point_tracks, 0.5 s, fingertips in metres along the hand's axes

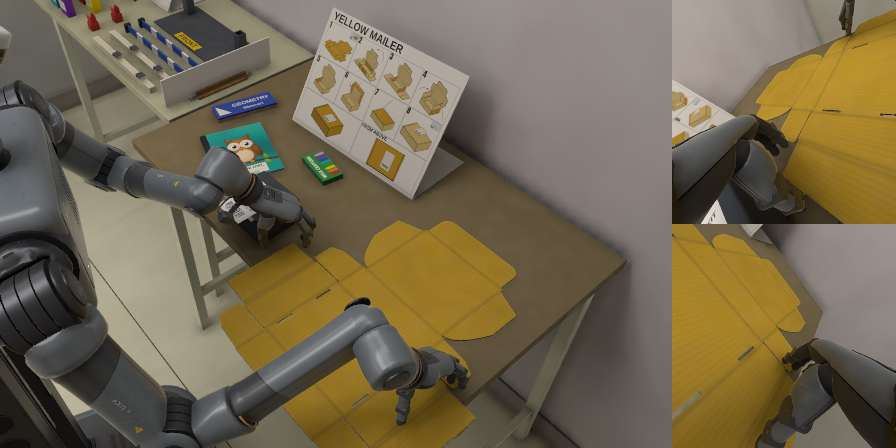R 150 291 1079, 10 80 59, 70 -48 53, 96, tips 17 -13 122, 29 105 124, 6 107 125, -18 107 121. L -104 34 1315, 2 69 72, -99 10 -6, 66, tips 17 -3 125, 27 -87 125, 6 -85 125, -13 -40 67. Base. Camera 1833, 0 -69 -72
0: (422.3, 345.9, 1.007)
1: (401.4, 416.0, 1.048)
2: (444.1, 373.5, 1.109)
3 thumb: (0.017, -0.013, 0.122)
4 index: (0.029, 0.105, 0.124)
5 middle: (0.006, 0.107, 0.125)
6 ring: (-0.018, 0.107, 0.121)
10: (279.7, 197.7, 1.228)
11: (264.0, 241.6, 1.312)
12: (305.4, 237.5, 1.317)
13 thumb: (0.017, -0.003, 0.125)
14 index: (0.027, -0.087, 0.125)
15 middle: (0.006, -0.085, 0.125)
16 ring: (-0.013, -0.040, 0.067)
base: (0.000, 0.000, 0.000)

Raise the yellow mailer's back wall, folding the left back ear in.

0: (363.6, 313.7, 1.048)
1: (342.6, 377.4, 1.100)
2: (385.5, 336.4, 1.159)
10: (283.7, 192.0, 1.235)
11: (282.8, 237.2, 1.321)
12: (313.3, 237.2, 1.301)
13 thumb: (0.017, -0.016, 0.123)
14 index: (0.026, -0.074, 0.124)
15 middle: (0.006, -0.074, 0.124)
16 ring: (-0.013, -0.040, 0.066)
